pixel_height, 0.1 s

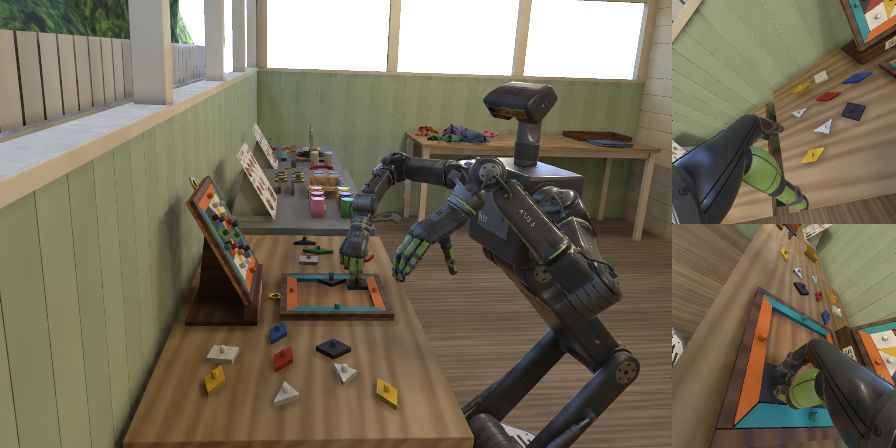R 84 630 1660, -2 100 2, -26 1 -96, 8, tips 14 35 125, 24 57 126, 5 58 126, -10 43 56, -22 42 51. L 191 407 1119, 0 100 0, 97 0 25, 96, tips 15 12 123, 21 -106 124, 4 -106 125, -13 -107 122, -28 -104 102. Base. Camera 666, 1 27 96, 100 -3 0

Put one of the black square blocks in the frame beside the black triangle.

R357277034500500500513t500493499i500509499m500508499r500499502l501499500 L425270259500500500500 B500500500
